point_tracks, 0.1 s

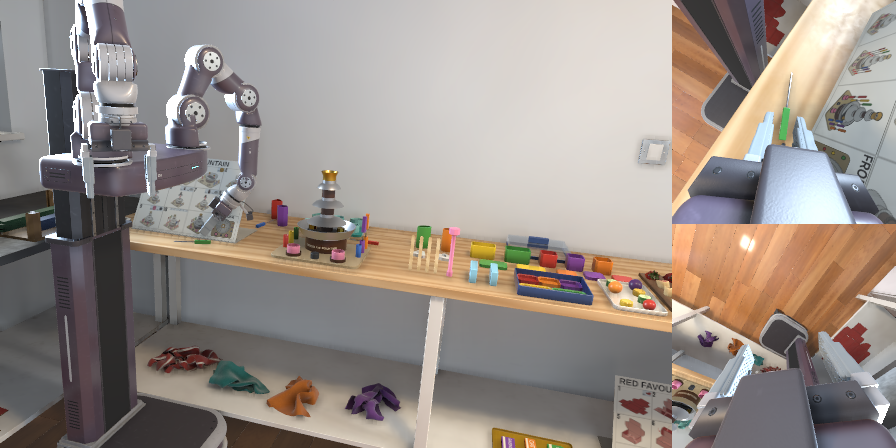R -400 -65 948, -6 96 26, -87 8 -48, 94. L -447 21 1739, -66 74 12, -10 -25 96, 30. Base. Camera 1337, 6 -97 -25
0: (116.8, 122.8, 0.917)
1: (152.3, 186.8, 0.976)
2: (86.4, 189.6, 0.920)
10: (226.4, 202.8, 1.725)
11: (205.2, 227.1, 1.764)
12: (203.1, 230.9, 1.715)
base: (0.000, 0.000, 0.000)

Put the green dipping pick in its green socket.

0: (117.0, 122.8, 0.917)
1: (152.4, 186.8, 0.976)
2: (86.5, 189.6, 0.921)
10: (226.3, 204.2, 1.727)
11: (205.4, 228.5, 1.766)
12: (203.3, 232.4, 1.718)
